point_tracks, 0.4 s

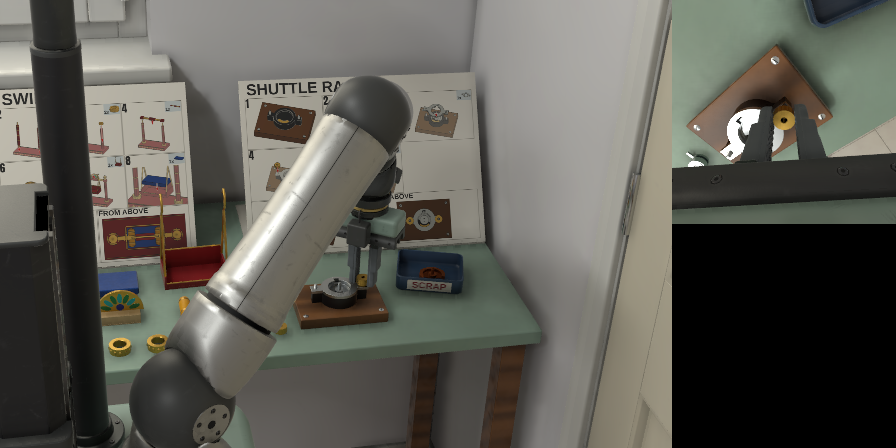R 43 82 1766, -4 87 49, 92 22 -31, 19. Camera 995, 4 -87 -49
0: (366.6, 208.1, 1.707)
1: (350.9, 272.0, 1.772)
2: (373.8, 277.7, 1.760)

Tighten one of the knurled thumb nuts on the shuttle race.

0: (366.6, 208.1, 1.707)
1: (358.4, 272.0, 1.773)
2: (366.2, 277.7, 1.759)
